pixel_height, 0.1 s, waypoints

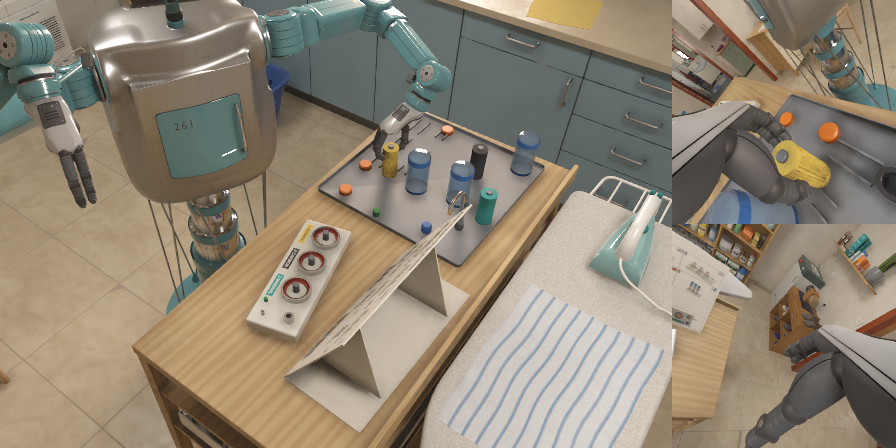R -430 699 792, 0 100 0, 43 0 -90, 96, tips 15 -12 123, 21 106 124, 4 106 125. L 142 1058 1298, 0 100 0, 84 0 54, 54, tips 15 -13 124, 24 -81 125, 7 -81 125. Base. Camera 1142, 0 72 70, 100 0 0

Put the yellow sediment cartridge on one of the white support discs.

R081175443500500500500 L391149085500499499498t500497500i500503500m500503500 B500500500
